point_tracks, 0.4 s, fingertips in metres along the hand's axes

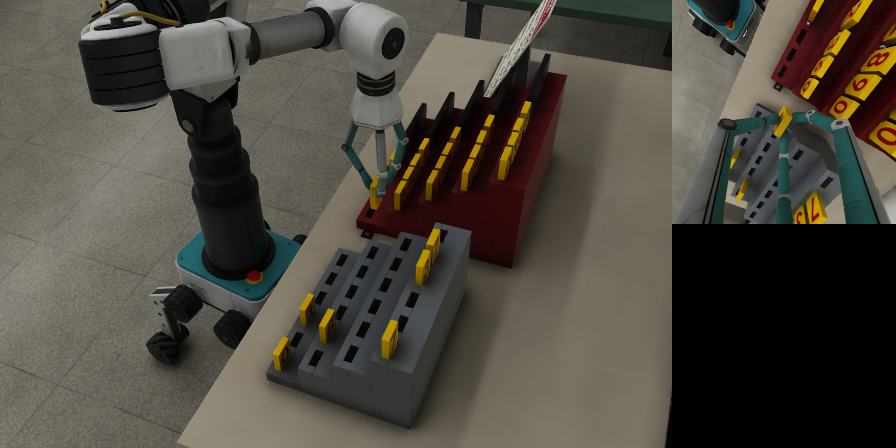R 73 -68 1260, 5 72 69, 92 24 -32, 16, tips 0 -12 201, 14 8 201, -13 8 200. Base. Camera 1772, -5 -72 -70
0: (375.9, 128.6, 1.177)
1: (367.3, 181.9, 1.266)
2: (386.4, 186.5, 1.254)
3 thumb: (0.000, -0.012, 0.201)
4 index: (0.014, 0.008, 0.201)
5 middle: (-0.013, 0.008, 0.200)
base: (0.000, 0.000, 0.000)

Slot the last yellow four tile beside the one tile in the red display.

0: (383.4, 106.7, 1.284)
1: (378.6, 157.8, 1.371)
2: (389.2, 160.2, 1.364)
3 thumb: (0.000, -0.003, 0.198)
4 index: (0.013, 0.002, 0.200)
5 middle: (-0.011, 0.000, 0.199)
